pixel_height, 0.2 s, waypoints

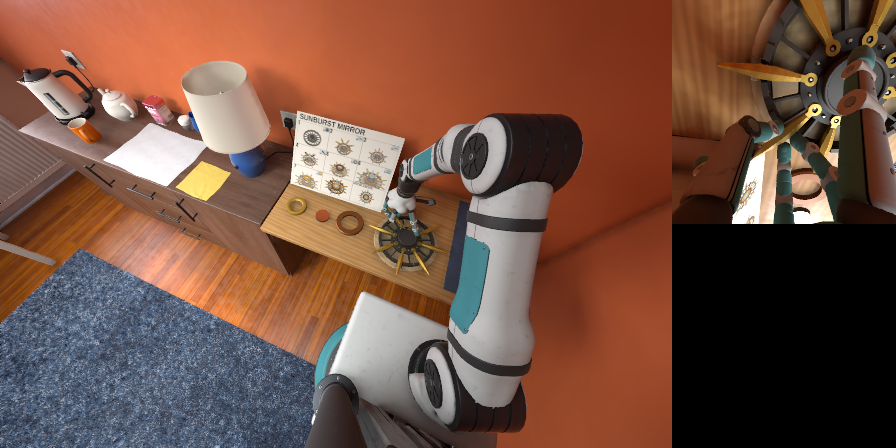R 232 777 488, 0 100 0, -92 0 -38, 16, tips 0 -15 147, 102 -33 138, 9 12 147, -10 14 147, -103 -33 138. Base. Camera 830, 0 87 50, 100 0 0

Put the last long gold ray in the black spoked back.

R394215050501507501486t500504498i504499496m500498499r502497498l497499497 B500500500
